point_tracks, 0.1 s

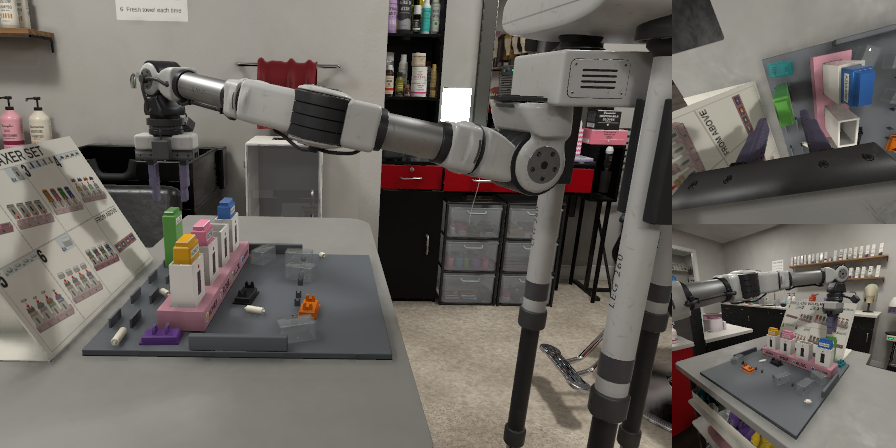R -331 -58 1029, -2 96 27, 100 1 2, 44. Base. Camera 379, 2 -96 -26
0: (165.6, 133.5, 0.997)
1: (153.6, 193.8, 1.029)
2: (185.9, 194.3, 1.030)
base: (0.000, 0.000, 0.000)

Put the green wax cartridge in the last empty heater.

0: (165.9, 135.6, 0.999)
1: (153.7, 195.8, 1.030)
2: (186.1, 196.4, 1.031)
